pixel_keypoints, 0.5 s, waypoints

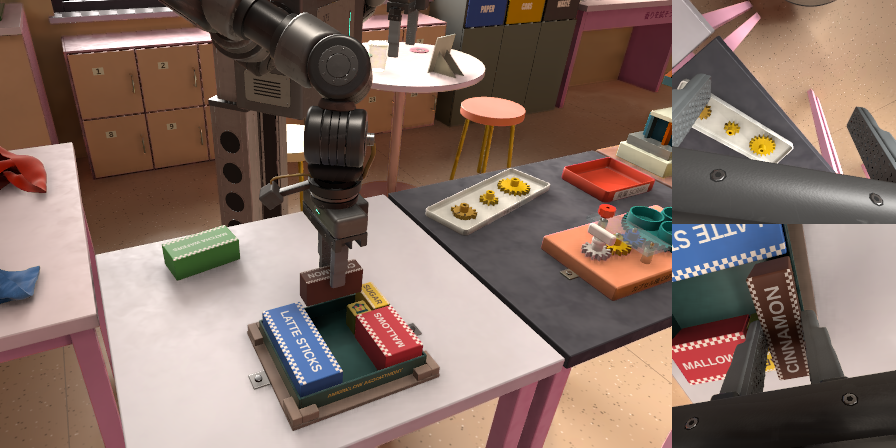R -6 68 780, -3 85 53, -42 -49 76, 28. L 143 -387 1166, -3 85 53, 40 -48 78, 110. Camera 575, 3 -85 -53

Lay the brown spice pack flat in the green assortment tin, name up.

R498480515502598516490572511 L570145500574223500555242500
